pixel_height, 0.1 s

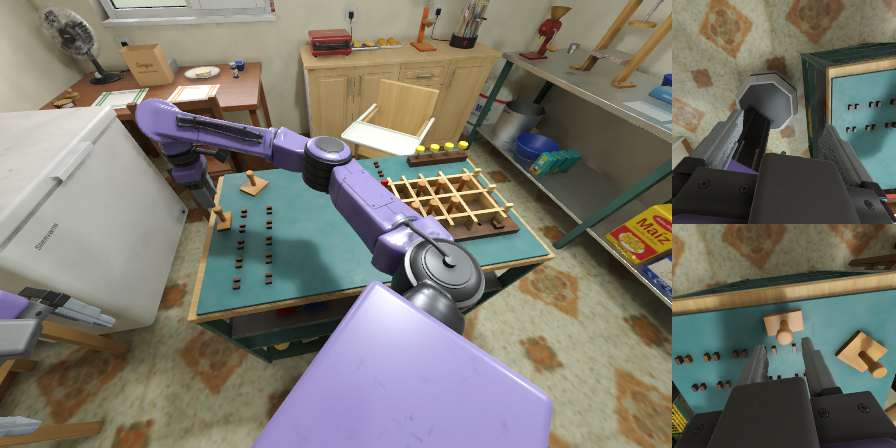R -346 435 438, 0 100 0, -24 0 97, 42. L -321 309 32, 0 100 0, 16 0 99, 94. Base. Head -52 52. Camera 559, 0 78 62, 100 0 0

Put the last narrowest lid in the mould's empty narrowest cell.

R209197120 L061365251 B500500500
